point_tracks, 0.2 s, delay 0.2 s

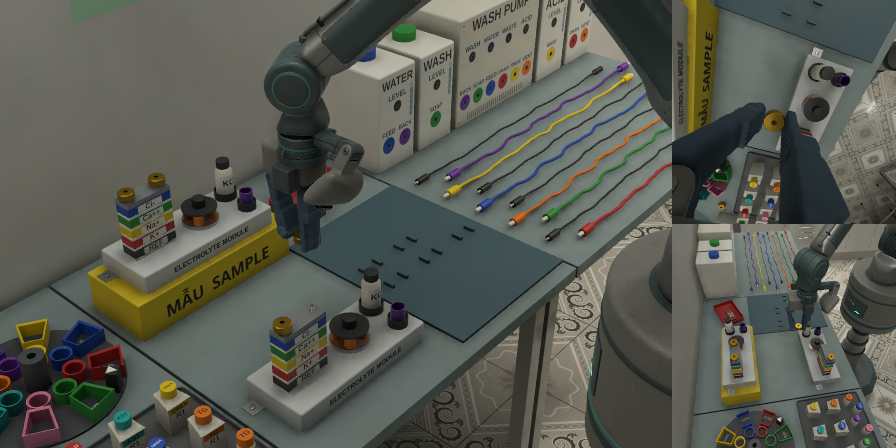R -40 21 1362, 3 84 55, 74 35 -58, 25. Base. Camera 943, -2 -83 -55
0: (302.6, 164.2, 1.296)
1: (295.6, 232.4, 1.375)
2: (318.3, 243.8, 1.349)
base: (0.000, 0.000, 0.000)

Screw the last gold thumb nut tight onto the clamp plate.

0: (311.1, 207.5, 1.214)
1: (304.7, 278.6, 1.291)
2: (325.9, 289.8, 1.268)
